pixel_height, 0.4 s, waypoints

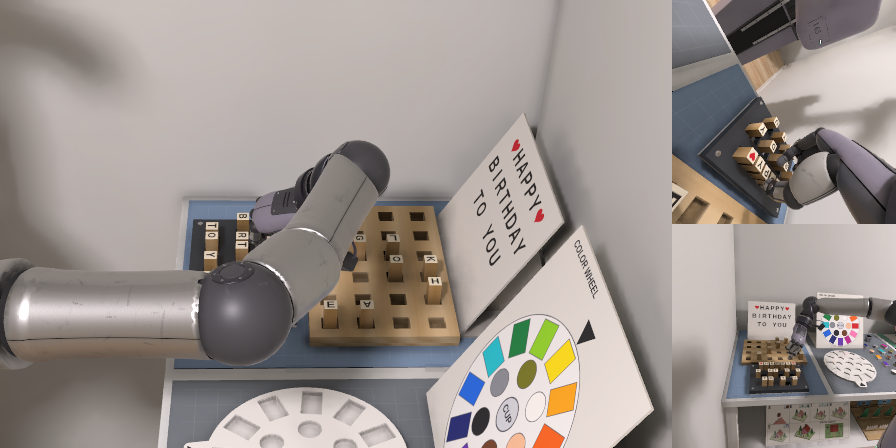R -33 848 1085, 7 92 39, -99 1 17, 12, tips 12 22 104, 13 56 105, 5 38 57, -8 34 52. Base. Camera 927, 2 60 80, 100 -4 0

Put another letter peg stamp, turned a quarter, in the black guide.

R300224080482569509501t500499501i500502501m500499505r500500503 B500500500
